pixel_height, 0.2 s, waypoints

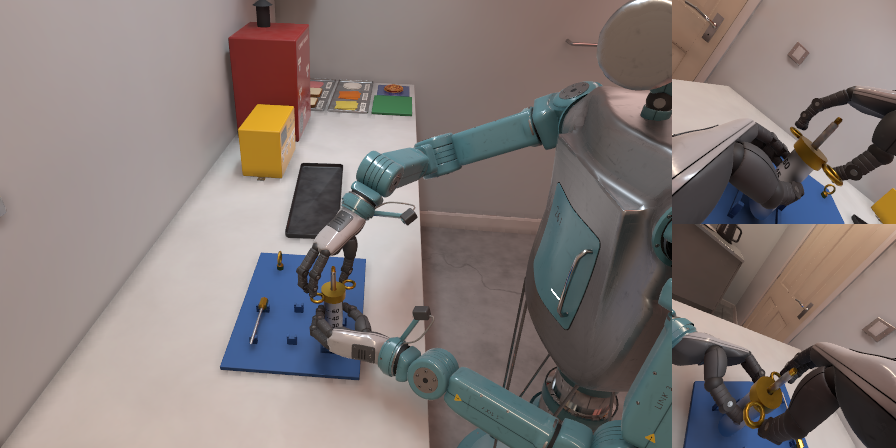R -7 581 696, -14 98 -14, -73 -20 -65, 65, tips 14 7 124, 21 87 126, 4 87 125. L 3 636 681, -32 12 94, 95 0 33, 29, tips 15 -23 124, 22 -67 125, 4 -67 125. Base. Camera 728, 1 54 84, 100 -1 0

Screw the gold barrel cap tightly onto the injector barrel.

R334287145500486500502t500498500i500500500m499501500 L332311089499500500485t500478494i499513496m500509497 B500500500
